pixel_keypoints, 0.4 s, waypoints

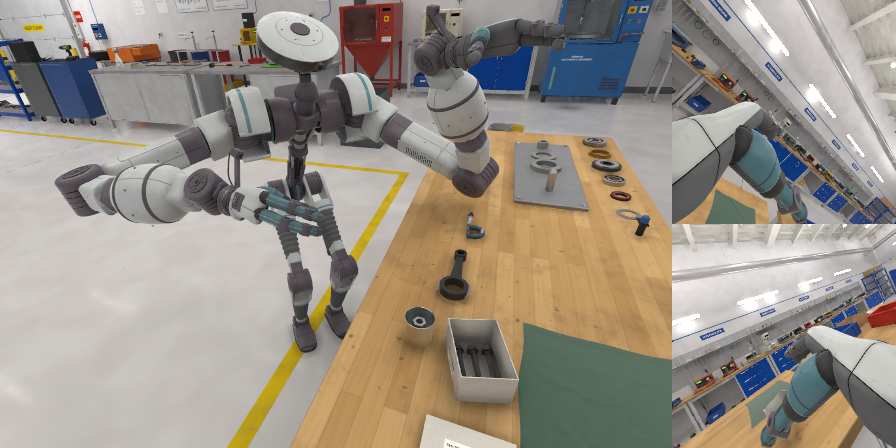R -48 -16 707, 96 25 14, 10 17 -98, 119, tips 21 -14 152, 30 130 154, 6 130 155. L 329 -327 665, -9 59 -81, -95 18 24, 119, tips 21 13 152, 30 -130 154, 6 -130 154. Camera 622, -6 -85 -52

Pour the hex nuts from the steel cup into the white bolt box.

R422464507479481511485494513t500500500 L658219500637251500717218500
